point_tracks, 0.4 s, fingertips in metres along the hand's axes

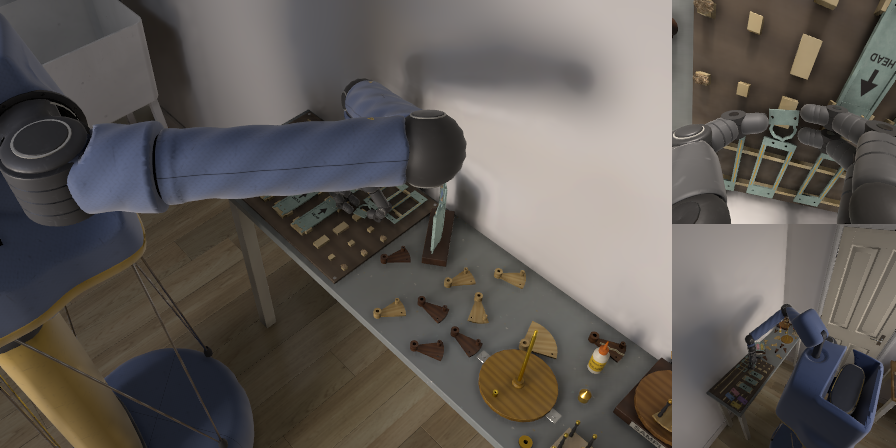R 66 -31 1639, 6 66 75, -82 -39 42, 35, tips 0 -30 159, 15 28 160, -15 28 160. Base. Camera 2033, -5 -66 -75
0: (359.1, 177.8, 1.550)
1: (369.8, 215.2, 1.628)
2: (351.9, 207.0, 1.651)
3 thumb: (0.000, -0.030, 0.159)
4 index: (0.015, 0.028, 0.160)
5 middle: (-0.015, 0.028, 0.160)
base: (0.000, 0.000, 0.000)

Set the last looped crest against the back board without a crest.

0: (359.1, 177.8, 1.550)
1: (368.0, 214.3, 1.630)
2: (353.6, 207.7, 1.649)
3 thumb: (0.000, -0.025, 0.159)
4 index: (0.015, 0.021, 0.160)
5 middle: (-0.015, 0.021, 0.160)
